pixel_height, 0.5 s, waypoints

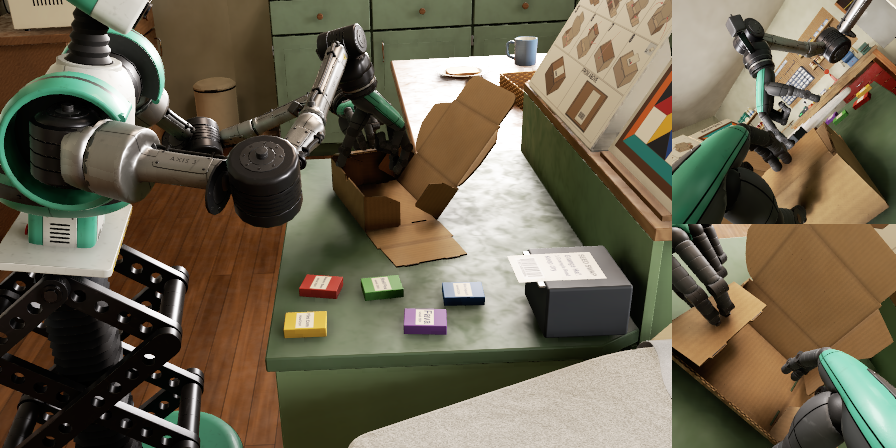R 35 456 1249, -25 96 -11, 89 27 37, 92, tips 15 -7 124, 24 101 125, 7 101 125, -10 40 66, -22 39 59. L 32 488 1409, 30 71 -64, -11 69 71, 47, tips 15 -16 125, 24 -79 125, 6 -78 125, -10 -40 66, -22 -39 60. Base. Camera 567, -2 42 91, 100 5 0

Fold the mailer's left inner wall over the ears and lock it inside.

R390167108505540483504t500494499i500505500m500506500r500500499l500499500 L364150075501500500497t500500500i499505499m500500500r500500500l500500500 B500500500
